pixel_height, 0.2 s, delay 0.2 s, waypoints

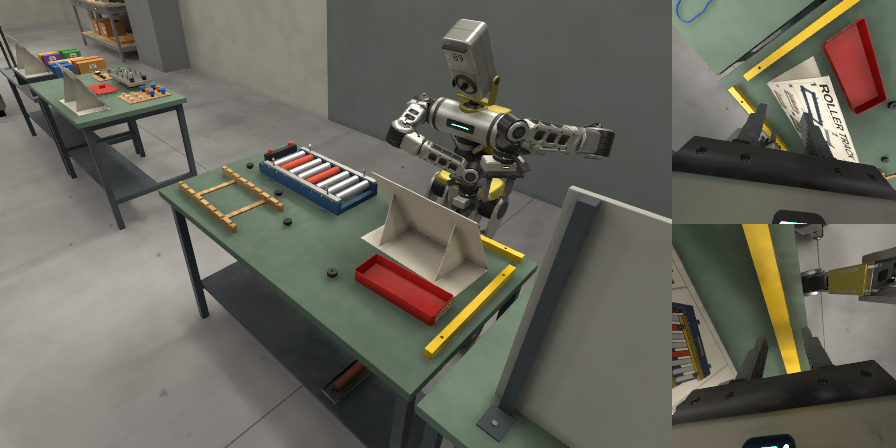R 469 886 1293, 0 100 0, 71 0 70, 48. L 455 618 1031, 0 100 0, -100 0 1, 47. Base. Camera 937, 0 57 82, 100 0 0

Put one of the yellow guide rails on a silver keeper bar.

R460229018499500500500 L494196318 B500500500
